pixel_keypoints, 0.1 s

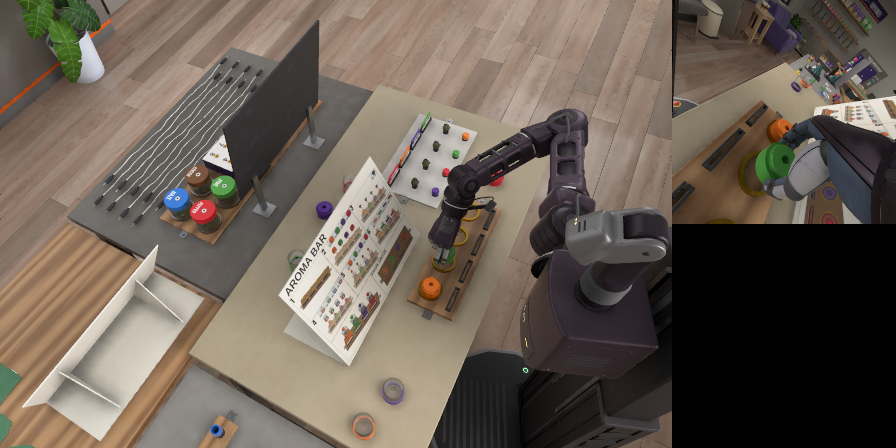R 282 71 1276, 7 55 83, -49 75 -45, 43, tips 13 13 104, 20 68 105, 5 69 105, -8 36 47, -18 35 43. Base. Camera 1201, -8 -54 -83

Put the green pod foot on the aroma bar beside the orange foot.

R612507511610532508604555514t501518497i499492499m500491498r500500500l500500500 B500500500
